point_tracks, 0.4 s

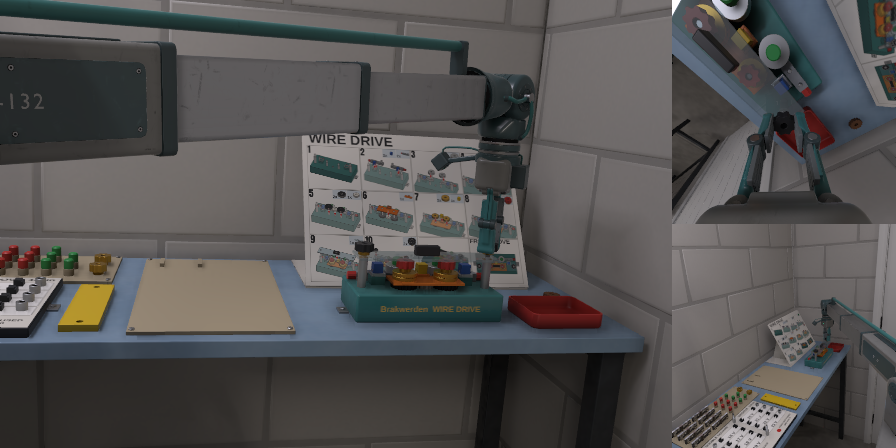R 244 28 1096, -6 98 18, 44 -14 89, 25. Base. Camera 331, 6 -98 -19
0: (496.2, 165.7, 1.074)
1: (484.7, 243.1, 1.076)
2: (491.6, 238.6, 1.117)
base: (0.000, 0.000, 0.000)

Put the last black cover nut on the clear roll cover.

0: (496.4, 166.3, 1.074)
1: (477.3, 240.9, 1.095)
2: (499.0, 241.8, 1.099)
